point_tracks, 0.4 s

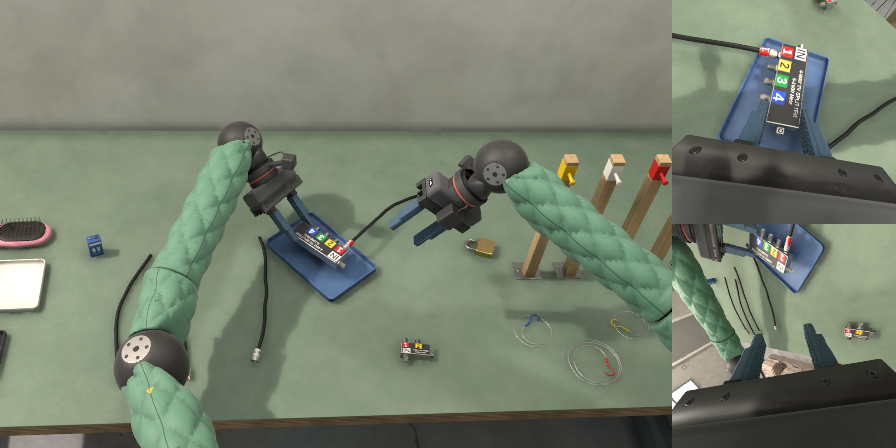R 126 11 1434, -67 50 55, 74 47 48, 50. L -72 10 1645, 55 80 22, -63 58 -52, 39. Camera 2099, 7 -67 -74
0: (458.9, 193.7, 1.368)
1: (393.1, 219.9, 1.417)
2: (421.0, 238.5, 1.451)
10: (264.9, 179.4, 1.619)
11: (289.4, 236.7, 1.630)
12: (308.6, 219.6, 1.661)

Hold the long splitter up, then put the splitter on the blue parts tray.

0: (459.3, 193.7, 1.368)
1: (393.5, 219.9, 1.417)
2: (421.3, 238.5, 1.451)
10: (264.9, 182.3, 1.625)
11: (295.8, 233.6, 1.646)
12: (302.3, 227.8, 1.656)
